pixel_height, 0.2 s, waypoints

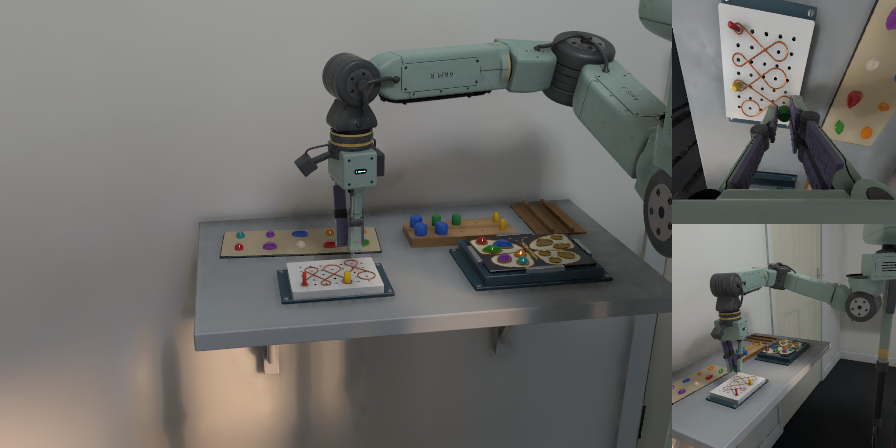R 20 474 1121, 0 100 0, -28 0 96, 14. Camera 537, 0 37 93, 100 1 0

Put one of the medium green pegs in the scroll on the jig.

R350243053500499500495
